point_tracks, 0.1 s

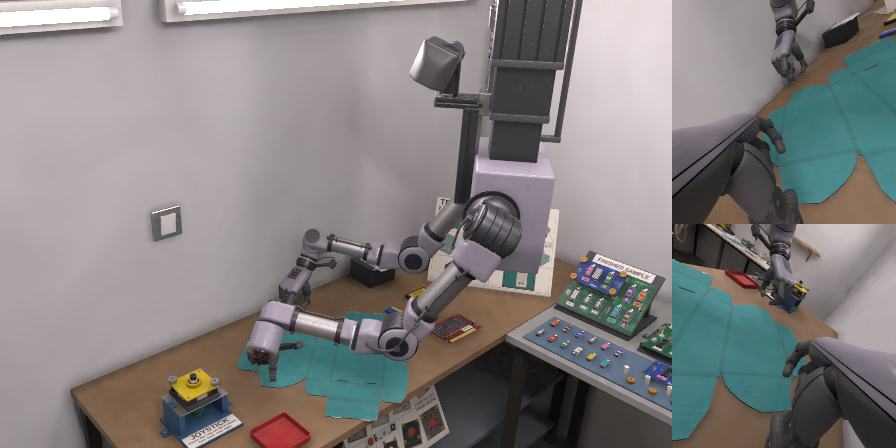R -121 273 2038, -1 96 29, -62 22 -76, 29, tips 16 16 108, 24 77 109, 5 43 74, -11 40 66, -27 38 60. L -177 393 1771, 3 86 51, 27 48 -83, 29, tips 15 -16 108, 24 -77 110, 5 -44 75, -11 -40 67, -27 -37 59. Base. Camera 1119, 2 -91 -40
0: (295.8, 274.8, 2.003)
1: (301.1, 308.5, 2.056)
2: (290.6, 313.5, 2.019)
3: (0.016, 0.016, 0.108)
4: (0.024, 0.077, 0.109)
5: (0.005, 0.043, 0.074)
6: (-0.011, 0.040, 0.066)
7: (-0.027, 0.038, 0.060)
10: (265.5, 334.4, 1.710)
11: (271.3, 374.9, 1.751)
12: (267.8, 362.7, 1.792)
13: (0.015, -0.016, 0.108)
14: (0.024, -0.077, 0.110)
15: (0.005, -0.044, 0.075)
16: (-0.011, -0.040, 0.067)
17: (-0.027, -0.037, 0.059)
base: (0.000, 0.000, 0.000)

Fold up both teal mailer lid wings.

0: (295.8, 276.3, 2.005)
1: (301.1, 309.9, 2.058)
2: (290.6, 314.9, 2.021)
3: (0.015, 0.016, 0.108)
7: (-0.027, 0.037, 0.060)
10: (265.5, 335.8, 1.711)
11: (271.3, 376.2, 1.752)
12: (267.8, 363.9, 1.793)
15: (0.005, -0.044, 0.074)
16: (-0.011, -0.041, 0.066)
